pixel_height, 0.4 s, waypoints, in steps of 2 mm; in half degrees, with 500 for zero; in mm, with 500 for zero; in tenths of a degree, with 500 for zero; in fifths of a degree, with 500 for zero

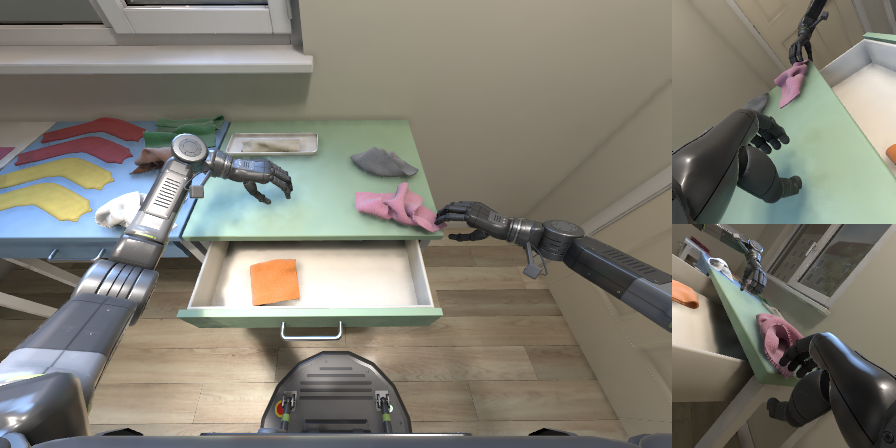R 302 535 360, -50 81 31, -68 -59 43, 47, tips 15 19 124, 21 80 125, 4 81 125, -12 77 122, -28 79 109. L -163 491 437, 33 94 4, -93 34 -12, 46, tips 15 -16 125, 21 -77 126, 4 -77 125, -13 -78 122, -28 -80 110. Base. Head 0 48. Camera 1290, 0 82 58, 100 0 0

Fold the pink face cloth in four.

R446229377509500515493t500503500i500493500m500493500r500496500l500496500 L276196400500500500501t500500500i500500500m500500500r500500500l500500500 B500500500 E499500
